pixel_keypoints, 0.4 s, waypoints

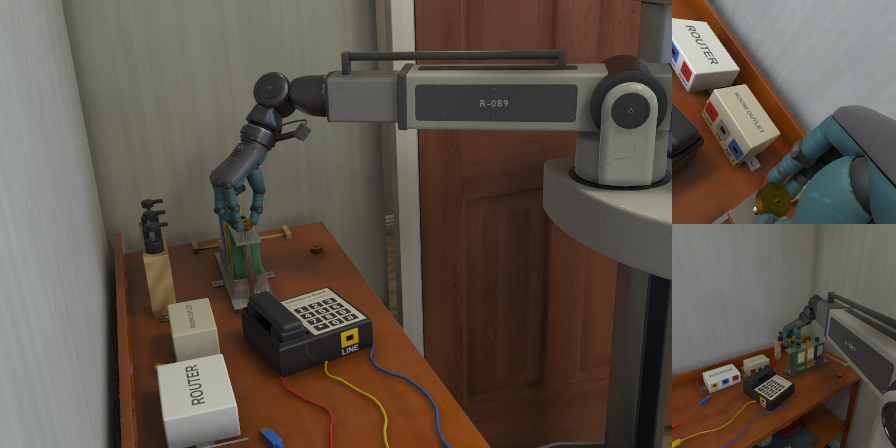R -163 -5 1382, 8 94 33, -75 28 -60, 20, tips 14 27 122, 23 63 123, 6 60 123, -8 28 64, -17 31 57. Base. Camera 666, -7 -93 -37

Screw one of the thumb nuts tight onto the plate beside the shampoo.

R397404503413498499402505506t501511497i499495499m500496499r500500499l501500501 B500500500
